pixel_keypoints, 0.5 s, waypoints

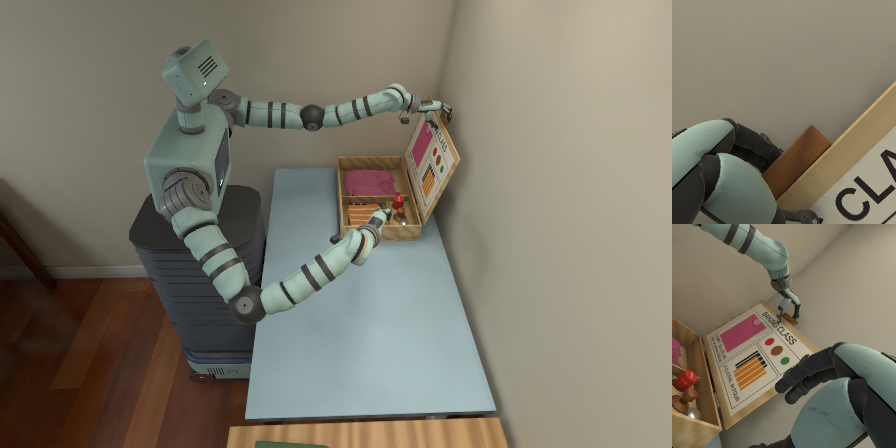R 130 7 1109, 29 24 93, 44 -90 9, 48, tips 12 9 104, 18 69 105, 4 69 106. L 371 -353 1348, 56 57 60, -83 43 36, 32, tips 13 -17 104, 18 -62 105, 4 -63 105. Base. Camera 1042, 2 -72 -70

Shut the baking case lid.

R535486500538520500550485501t500500500i500499500m500499500 L587307497595351496607341499t500496500i500501500m500502500 B500500500
